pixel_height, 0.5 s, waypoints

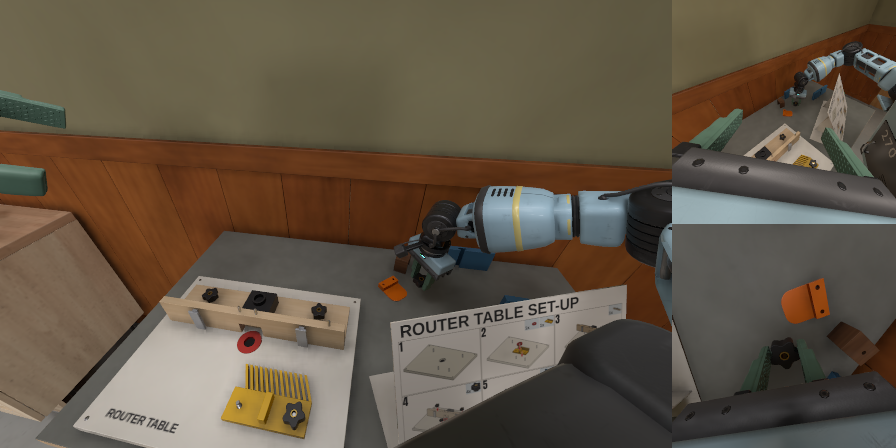R 230 512 466, 0 100 9, -44 -9 89, 36. L -262 67 219, 74 40 53, 49 21 -84, 110. Base. Camera 593, 0 57 82, 100 0 0

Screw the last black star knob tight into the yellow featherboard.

R389265161526439496489 L035142526500499500500 B500500500
